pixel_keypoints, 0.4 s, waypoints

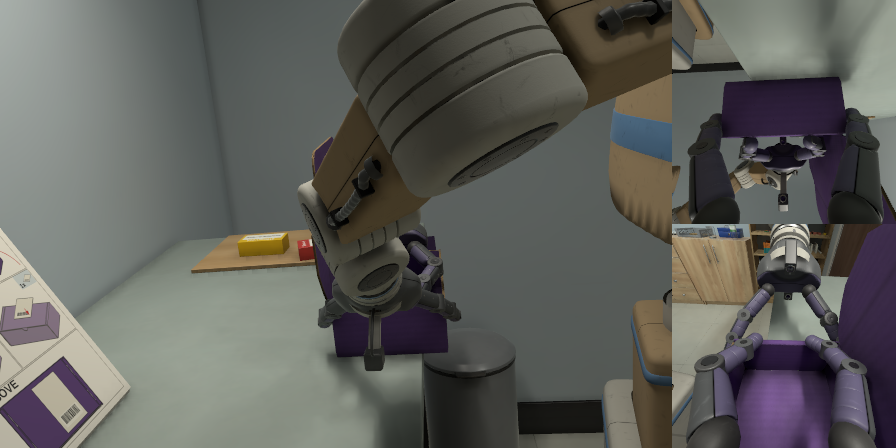R 65 83 765, -10 55 -83, -98 7 17, 50, tips 0 -33 146, 0 33 147. L 62 112 764, 18 39 90, -98 7 16, 126, tips 0 78 145, 0 -78 145. Base. Camera 344, -11 -96 -24

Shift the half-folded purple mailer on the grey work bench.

R552493516582572520519578521t500499501i500507501 L537592500491642500607633500t500498501i500504502 B500501500
